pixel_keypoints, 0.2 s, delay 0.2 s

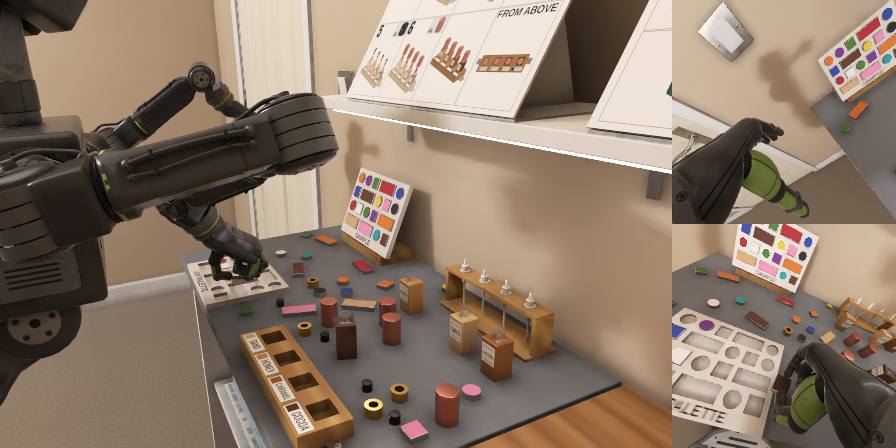R -184 108 984, -11 87 49, 96 -3 27, 12, tips 18 28 107, 18 65 108, 6 45 63, -10 43 56, -22 42 51. L -220 -190 1360, 5 95 31, -91 17 -38, 96, tips 15 12 123, 21 -106 124, 4 -106 125, -13 -107 122, -28 -104 102. Base. Camera 448, -4 -95 -31

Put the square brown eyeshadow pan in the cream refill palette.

R389516520380596518391595517t500507497i501493497m500500500r500500500l500500500 L411321500 B500500500
